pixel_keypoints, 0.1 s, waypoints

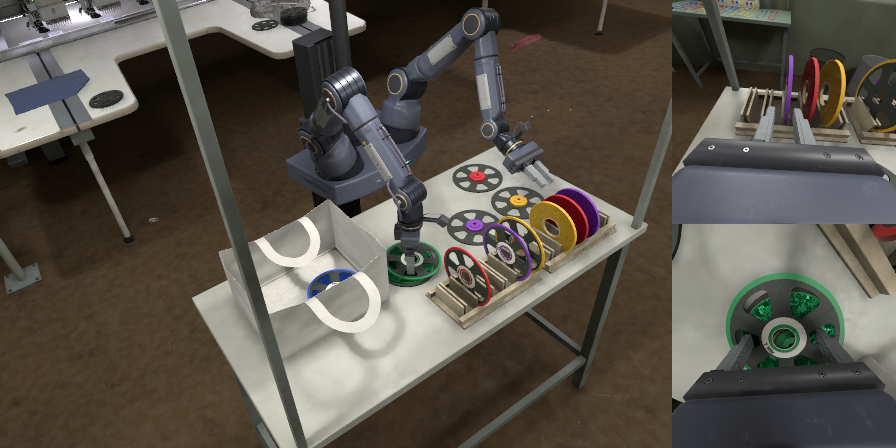R 216 95 1503, 12 76 64, -17 65 -74, 92. L 606 -125 1532, 54 74 -40, -84 42 -35, 26. Base. Camera 1051, -11 -76 -63

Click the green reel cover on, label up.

R571500497574530495571568499 L679392499 B500501500
